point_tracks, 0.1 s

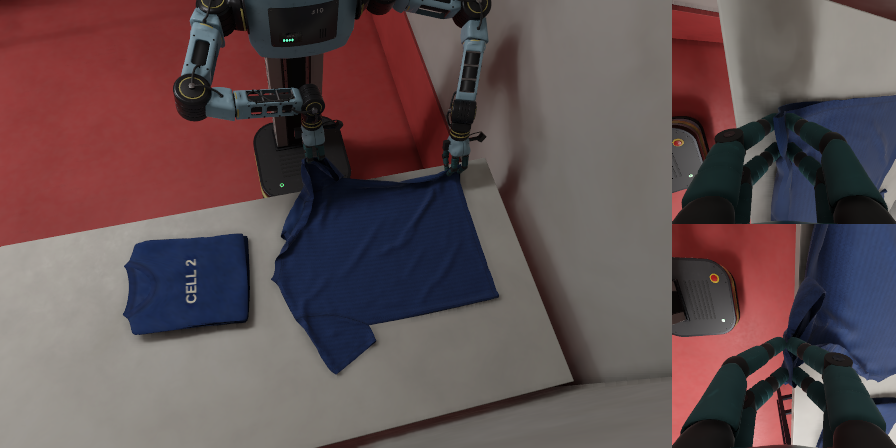R -70 -214 1420, -1 55 84, 23 81 -53, 0, tips 19 -5 132, 19 10 132, -19 14 130, -19 -2 130. L 391 -181 1516, 5 70 71, 23 69 -69, 0, tips 19 6 132, 19 -10 132, -19 -8 133, -19 7 132. Base. Camera 1362, 5 -37 -93
0: (311.2, 126.4, 1.320)
1: (312.0, 152.0, 1.426)
2: (313.3, 156.8, 1.415)
3: (0.019, -0.005, 0.132)
4: (0.019, 0.010, 0.132)
5: (-0.019, 0.014, 0.130)
6: (-0.019, -0.002, 0.130)
10: (457.7, 138.7, 1.430)
11: (453.7, 170.5, 1.509)
12: (451.3, 166.8, 1.523)
13: (0.019, 0.006, 0.132)
14: (0.019, -0.010, 0.132)
15: (-0.019, -0.008, 0.133)
16: (-0.019, 0.007, 0.132)
base: (0.000, 0.000, 0.000)

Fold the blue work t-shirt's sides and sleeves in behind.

0: (310.7, 124.2, 1.342)
1: (311.9, 151.7, 1.443)
2: (313.2, 156.0, 1.431)
3: (0.019, 0.022, 0.114)
4: (0.019, -0.029, 0.104)
5: (-0.019, -0.019, 0.109)
6: (-0.019, 0.031, 0.105)
10: (456.7, 137.7, 1.437)
11: (453.1, 170.1, 1.513)
12: (450.6, 166.6, 1.527)
13: (0.018, -0.021, 0.114)
14: (0.019, 0.030, 0.103)
15: (-0.019, 0.031, 0.103)
16: (-0.019, -0.030, 0.104)
